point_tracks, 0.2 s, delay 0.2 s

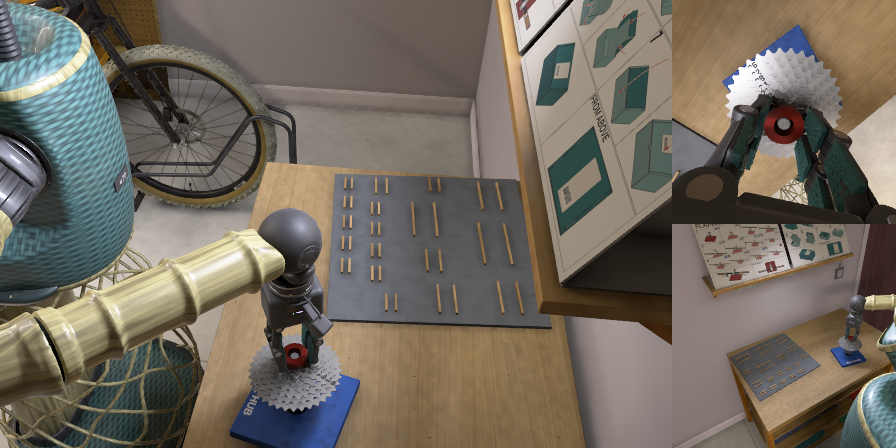R -65 193 1083, -1 74 68, -94 22 -26, 37. Camera 1044, 1 -74 -67
0: (290.9, 295.8, 1.002)
1: (310.8, 342.9, 1.090)
2: (275.4, 352.7, 1.076)

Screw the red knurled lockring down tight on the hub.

0: (291.3, 296.0, 1.002)
1: (306.6, 353.8, 1.076)
2: (280.1, 341.7, 1.092)
